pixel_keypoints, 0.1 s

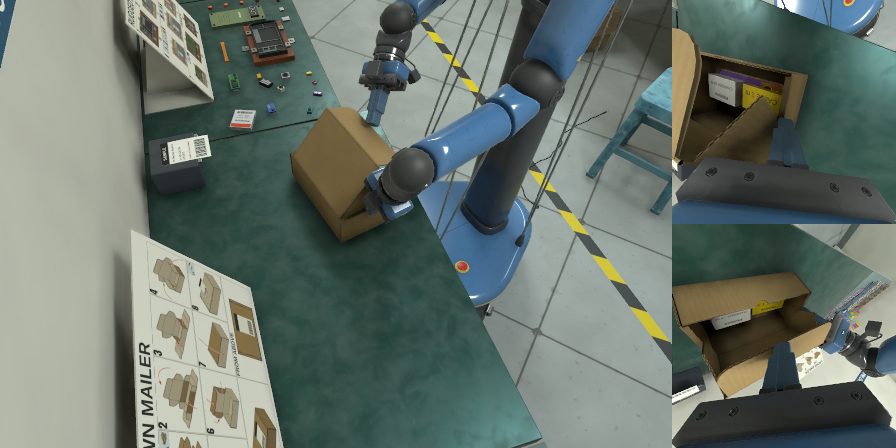R 81 -227 1046, -24 97 -1, 75 18 -63, 0. L 81 -33 1013, -20 25 95, 46 88 -13, 0. Base. Camera 870, -2 -61 -80

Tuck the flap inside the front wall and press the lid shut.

R549288534530362525538363526 L554451510539485509535473509 B500500500
